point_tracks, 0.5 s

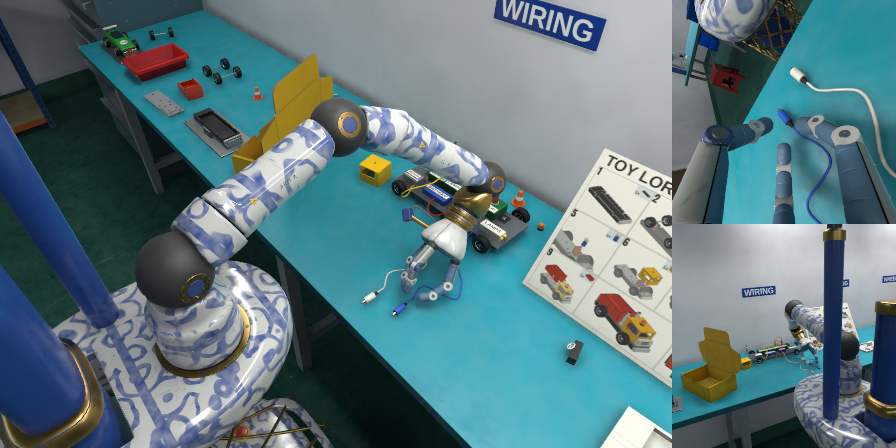R 151 126 948, -55 83 7, 50 26 83, 30, tips 0 -23 146, 20 11 146, -20 11 146. Base. Camera 790, -5 -72 -69
0: (446.7, 236.3, 0.940)
1: (407.5, 285.3, 0.928)
2: (416.7, 289.2, 0.969)
3: (0.000, -0.023, 0.146)
4: (0.020, 0.011, 0.146)
5: (-0.020, 0.011, 0.146)
base: (0.000, 0.000, 0.000)

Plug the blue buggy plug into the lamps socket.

0: (436.4, 254.0, 0.950)
1: (396.4, 301.5, 0.931)
2: (405.5, 306.0, 0.973)
3: (0.000, -0.022, 0.146)
